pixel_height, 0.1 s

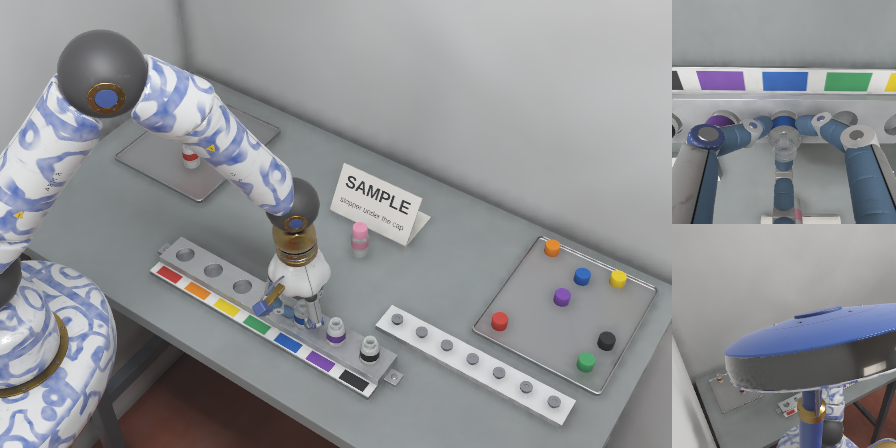R -56 1090 856, 3 100 6, -44 -4 90, 24, tips 0 -20 146, 18 10 146, -17 10 146. Base. Camera 1134, 0 72 69, 100 0 0

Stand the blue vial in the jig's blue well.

R302310044500500500501t500499500i501501500m499501500
